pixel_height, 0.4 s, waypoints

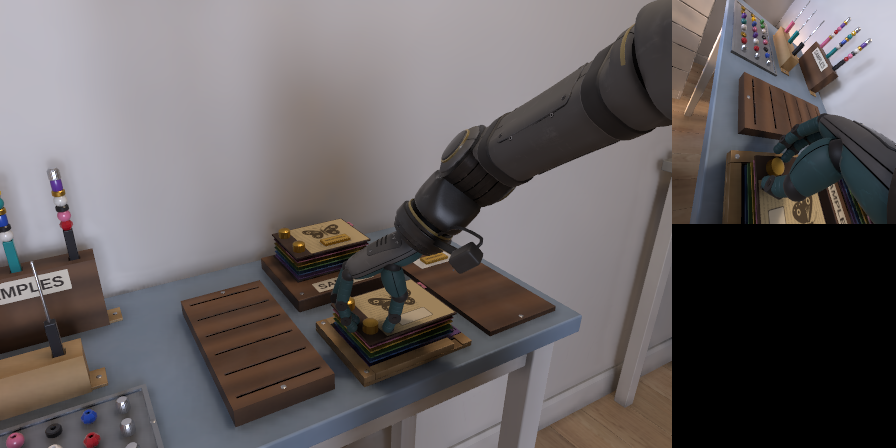R 34 342 495, 0 100 0, -98 0 21, 27, tips 13 20 105, 20 60 106, 5 60 105. Base. Camera 399, -1 40 92, 100 2 0

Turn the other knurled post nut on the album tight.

R372299082500504500499t499501500i500500500m500500500 B500500500
